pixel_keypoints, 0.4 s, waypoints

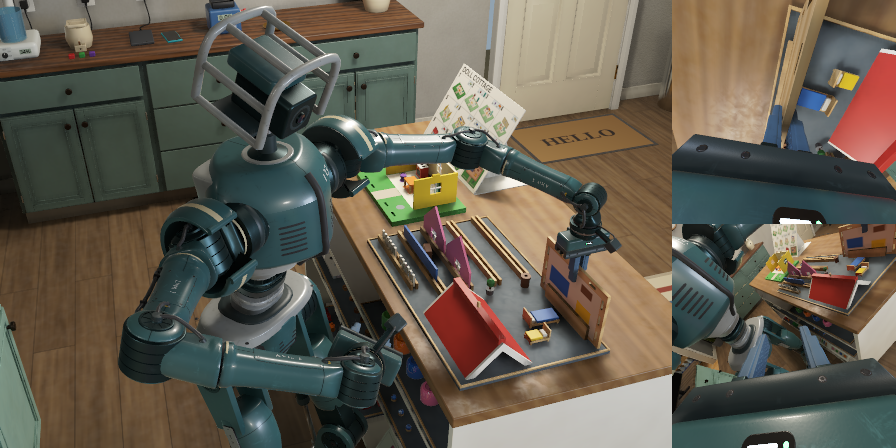R 59 195 1310, 12 -17 98, 91 41 -4, 44. L 568 121 1788, 2 84 54, -95 18 -24, 8. Base. Camera 1213, -2 -84 -54

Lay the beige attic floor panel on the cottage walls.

R528713510523654506553685508 L748475474735543474743540474 B500500500
